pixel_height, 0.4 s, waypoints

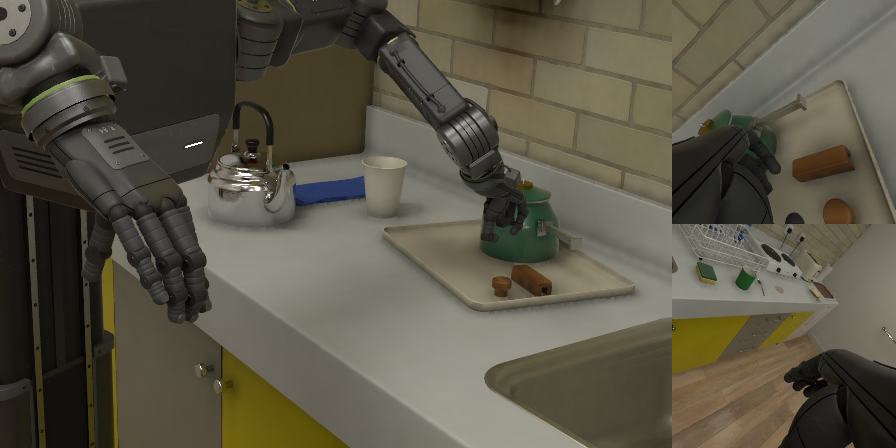R -127 289 726, 0 100 0, 84 0 -54, 81, tips 13 -10 103, 18 89 104, 3 90 105, -11 90 102, -24 88 86. L 276 538 1583, 0 100 1, -67 1 -74, 25, tips 13 -13 91, 13 -65 92, 6 -36 62, -9 -34 55, -19 -34 49. Base. Camera 626, 1 31 95, 100 -4 0

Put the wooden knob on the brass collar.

R143283337500500500500 L499282023499495501501t500499500i500501500m500500500r500500500l501500501 B500500500
